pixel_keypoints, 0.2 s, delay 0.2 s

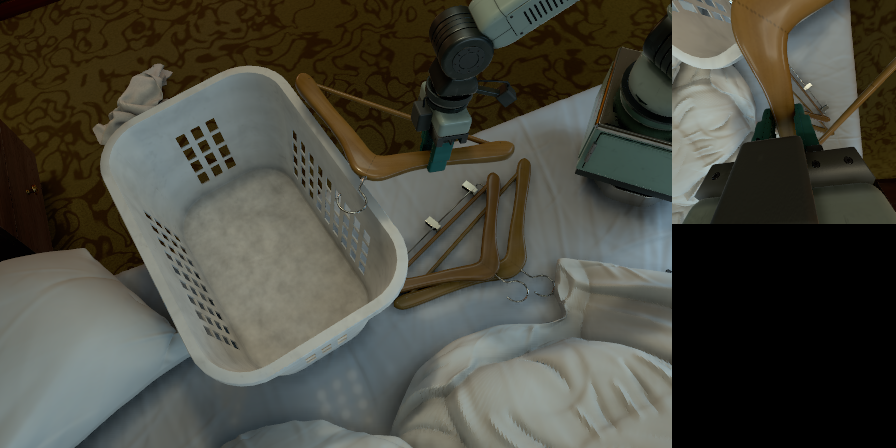R 160 -112 984, -3 59 81, -23 -79 57, 30. Camera 1808, -9 -44 -89

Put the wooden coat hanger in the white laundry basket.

R539331476531427479531413464
